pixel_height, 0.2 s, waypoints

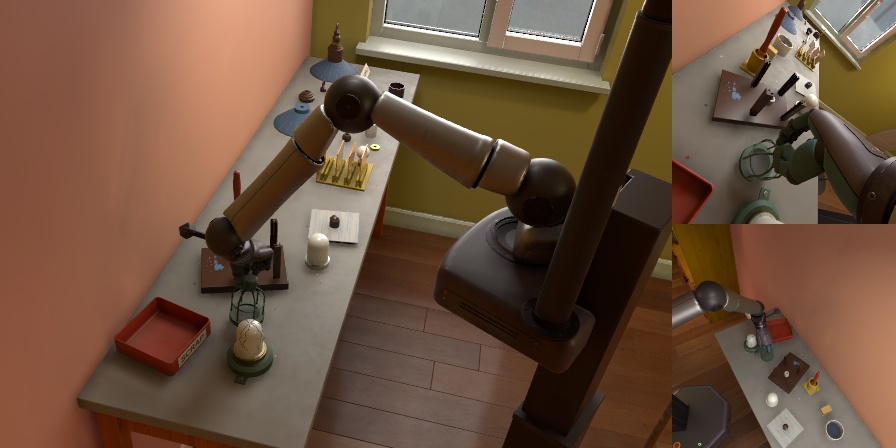R -126 1011 1105, 0 100 0, 34 0 94, 20, tips 14 28 123, 23 59 124, 5 67 126, -10 43 56, -22 42 51. Base. Camera 1134, 4 61 79, 100 -7 0

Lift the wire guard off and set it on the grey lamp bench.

R245283109500503500485t499517495i500499500m500484493r500500500l501499500 B500500500
